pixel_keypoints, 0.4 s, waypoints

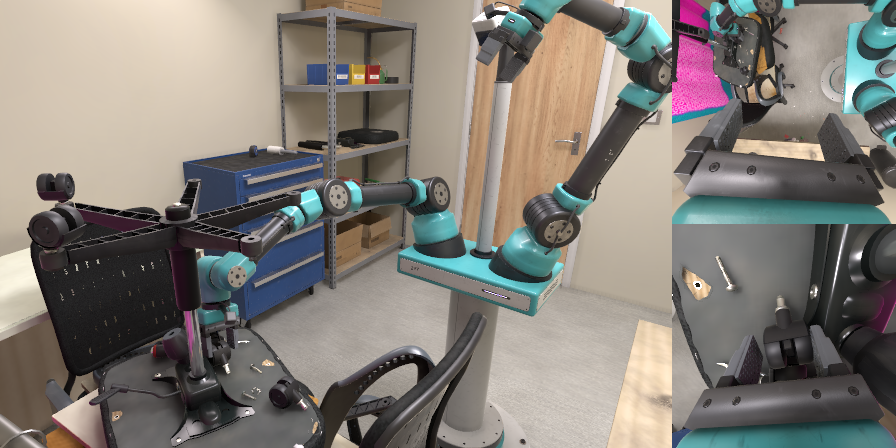R -291 309 1077, 7 100 6, -72 9 -69, 60. L 369 -360 983, -50 78 39, 75 16 64, 94. Camera 1415, 0 -95 -32

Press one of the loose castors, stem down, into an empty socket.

R380616499390683484379688517 L694189500
